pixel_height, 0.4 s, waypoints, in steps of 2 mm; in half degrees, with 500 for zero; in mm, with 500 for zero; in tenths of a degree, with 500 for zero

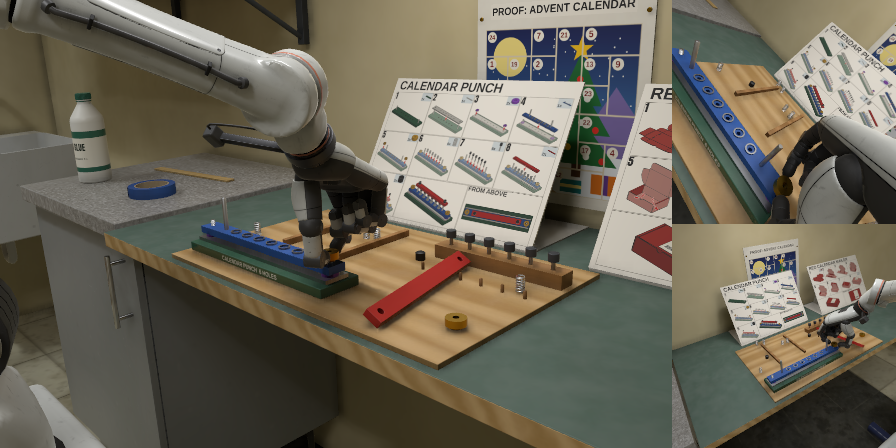R -21 315 899, 2 100 3, 42 -4 91, 16, tips 24 40 154, 26 90 156, 9 63 98, -14 59 88, -31 58 80. Base. Camera 1229, -1 28 96, 100 5 0

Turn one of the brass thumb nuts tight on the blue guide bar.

R332259457500500500490t484507500i515493500m500500500l500500500 B500500500
